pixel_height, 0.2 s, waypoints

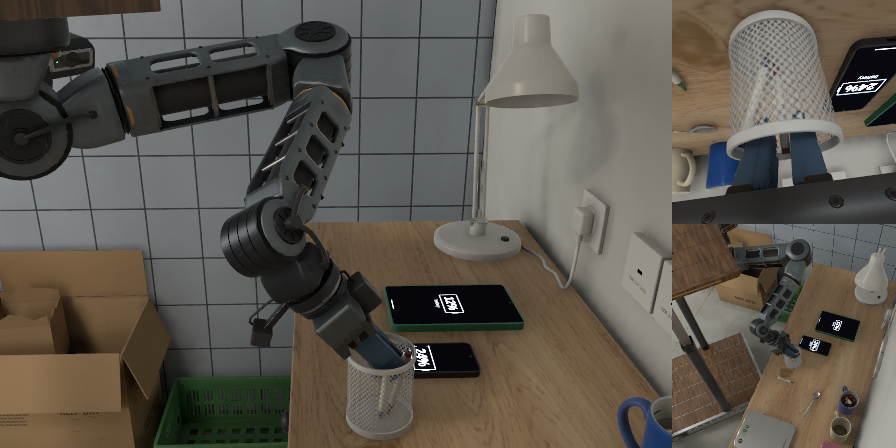R 65 438 641, 63 77 12, -19 0 98, 17. Camera 521, 0 38 93, 100 0 0

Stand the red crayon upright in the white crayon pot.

R387355090500500500505
